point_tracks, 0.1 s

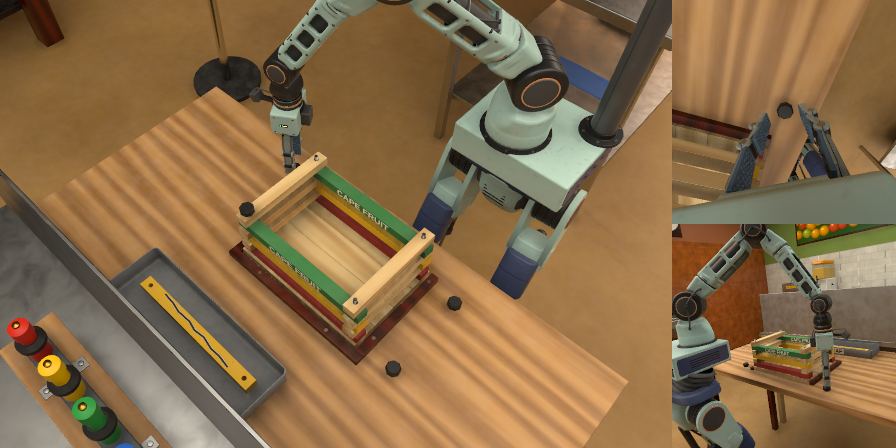R -103 -162 1466, 1 58 81, 19 -80 57, 52. Base. Camera 1154, -1 -58 -81
0: (288.9, 120.2, 1.368)
1: (288.9, 167.1, 1.445)
2: (295.7, 145.1, 1.486)
base: (0.000, 0.000, 0.000)

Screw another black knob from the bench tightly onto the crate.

0: (289.3, 122.2, 1.374)
1: (289.1, 168.7, 1.452)
2: (295.9, 146.8, 1.492)
